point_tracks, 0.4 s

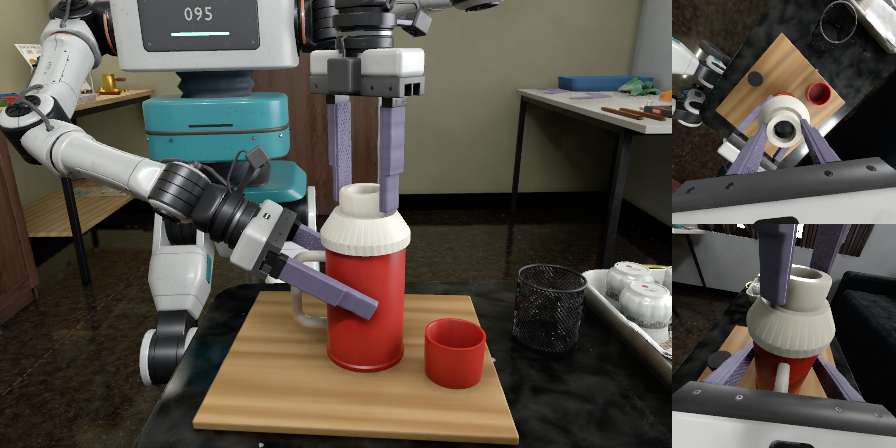R 37 80 642, 88 46 10, -6 32 -94, 99. L 35 -34 603, 2 95 32, 74 20 -65, 61. Base. Camera 391, -2 -95 -32
0: (280.2, 242.8, 0.630)
1: (364.0, 266.4, 0.698)
2: (363.7, 307.7, 0.586)
10: (363.6, 91.6, 0.564)
11: (391.0, 200.2, 0.577)
12: (339.0, 189.1, 0.629)
base: (0.000, 0.000, 0.000)

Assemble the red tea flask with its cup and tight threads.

0: (280.3, 242.8, 0.630)
1: (364.1, 267.9, 0.694)
2: (363.7, 305.7, 0.591)
10: (363.9, 91.8, 0.564)
11: (366.2, 203.1, 0.568)
12: (362.5, 186.9, 0.637)
